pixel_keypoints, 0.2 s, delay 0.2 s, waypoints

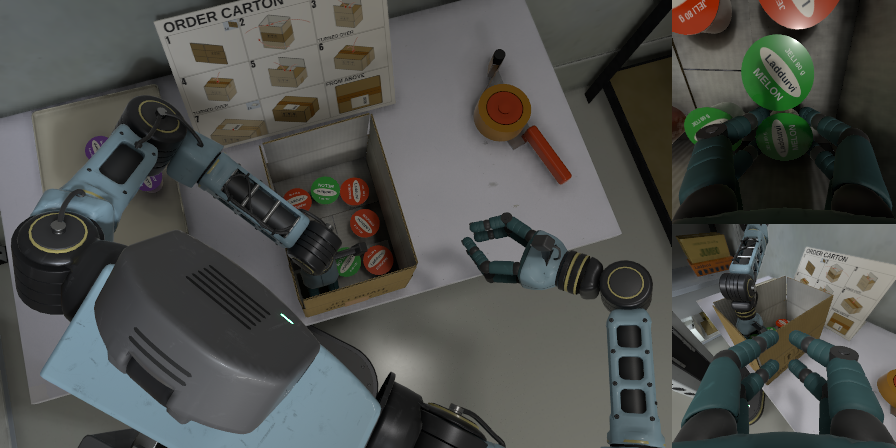R 218 26 986, -81 -29 50, 45 -86 23, 10, tips 19 -13 132, 19 13 131, -19 13 131, -19 -13 131. L -34 95 1228, 0 26 97, 28 93 -25, 29, tips 18 23 131, 19 -22 130, -19 -26 131, -19 26 130. Base. Camera 1250, 0 -26 -97

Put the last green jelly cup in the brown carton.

R716552501635530501644501502t500500500i500500500m500500500r500500500 L481553500485588500478556499t500499500i500501500m500503499r500496500 B500500500
